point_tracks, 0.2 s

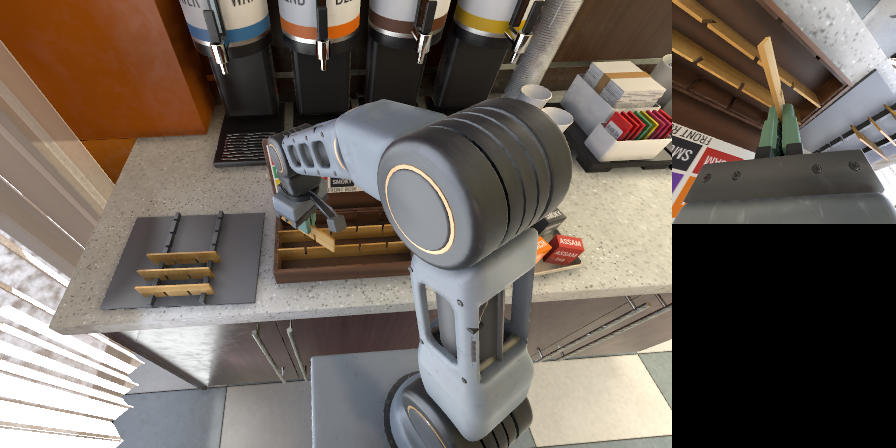R -65 -1 663, 0 62 79, -61 62 -49, 3. Base. Head -4 53. Camera 646, 0 -60 -80
0: (298.6, 180.5, 0.569)
1: (307.2, 219.0, 0.668)
2: (300.0, 225.8, 0.657)
base: (0.000, 0.000, 0.000)
head: (-0.071, 0.925)

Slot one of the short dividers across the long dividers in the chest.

0: (336.4, 178.8, 0.571)
1: (340.5, 219.6, 0.668)
2: (332.3, 223.6, 0.661)
